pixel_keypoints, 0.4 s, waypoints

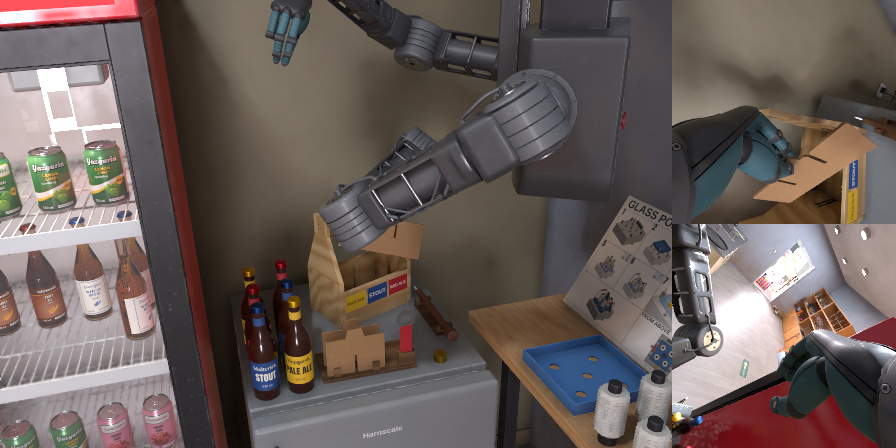R -97 -311 1113, -29 93 22, -8 20 -98, 30, tips 15 24 124, 23 69 125, 7 70 125, -10 40 66. L 127 -28 1482, -42 85 32, -11 30 -95, 0, tips 15 -39 124, 25 -52 126, 6 -54 125, -10 -42 56. Base. Camera 843, -6 -92 -39

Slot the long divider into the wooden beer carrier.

R465155500450253502445250497t500500500i500500500m500500500r500500500 L534440536524504545523499544t503485495i496510496m499506497r500499500
